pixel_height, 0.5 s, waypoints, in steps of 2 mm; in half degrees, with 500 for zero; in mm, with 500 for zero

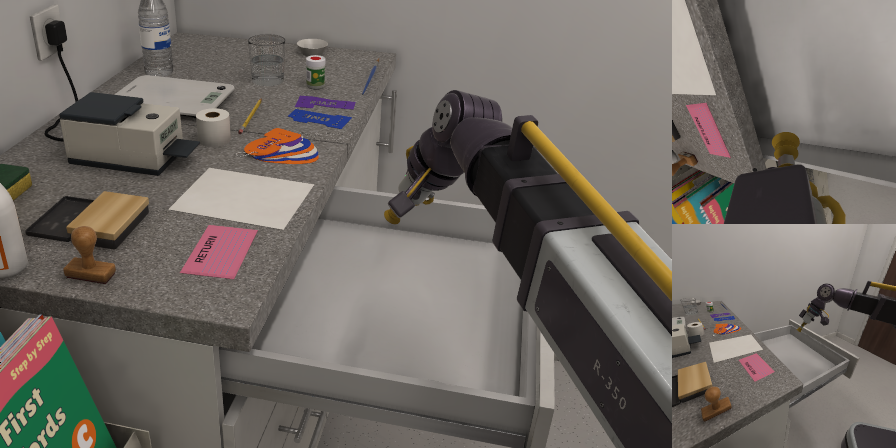R 88 523 880, -39 87 30, 88 45 -16, 40. Camera 1459, 1 52 85, 100 -2 0

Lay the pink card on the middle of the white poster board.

R234218467508504486500
